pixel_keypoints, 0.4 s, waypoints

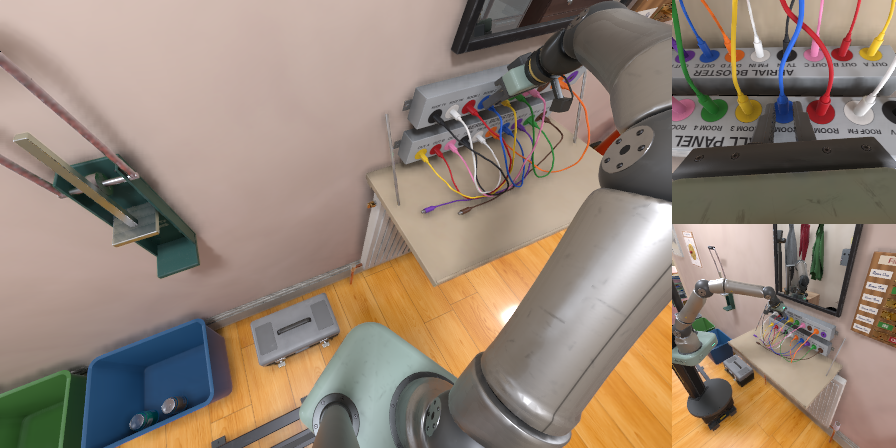R 400 -312 641, -13 4 99, -91 39 -14, 21. Camera 1475, 0 -52 -85

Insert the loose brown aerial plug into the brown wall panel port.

R725276426675317440662330429
